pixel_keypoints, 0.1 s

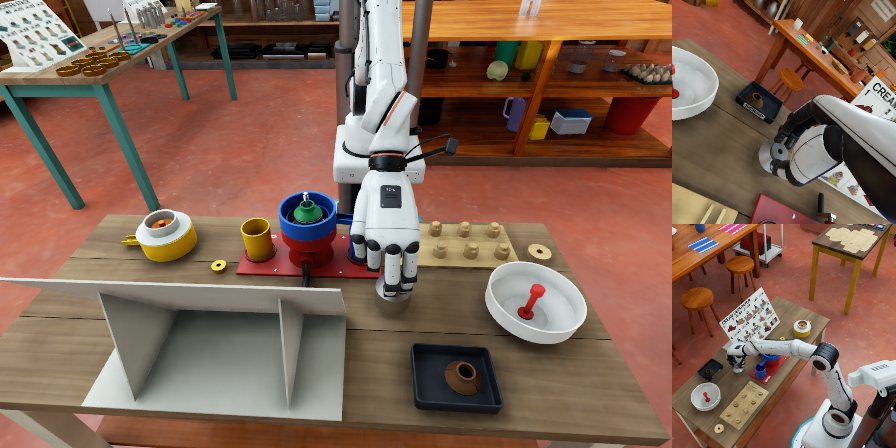R 109 96 660, 3 79 61, -6 61 -79, 29, tips 21 38 177, 35 89 179, 8 89 178, -14 60 80, -31 59 72. Camera 1328, -2 -76 -65

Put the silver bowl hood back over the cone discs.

R562479474556549469557570486t502514497i498491497m500495498r499501499l501500500
